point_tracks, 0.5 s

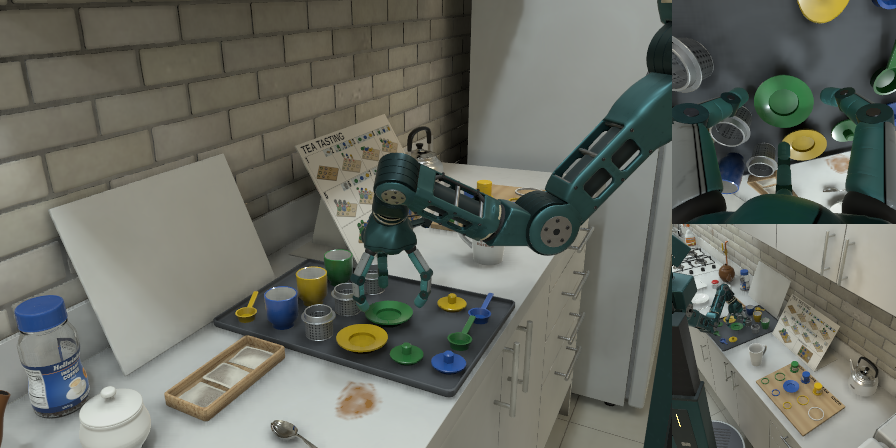R 94 125 1062, 3 94 33, 10 33 -94, 94, tips 0 -55 152, 48 28 152, -48 27 152. Base. Camera 539, -5 -94 -34
0: (387.6, 230.0, 1.022)
1: (382.2, 279.8, 1.116)
2: (393.9, 308.0, 1.009)
3: (0.000, -0.055, 0.152)
4: (0.048, 0.028, 0.152)
5: (-0.048, 0.027, 0.152)
base: (0.000, 0.000, 0.000)

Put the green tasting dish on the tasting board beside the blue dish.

0: (387.9, 235.7, 1.027)
1: (382.7, 284.9, 1.120)
2: (393.9, 313.5, 1.013)
5: (-0.048, 0.029, 0.152)
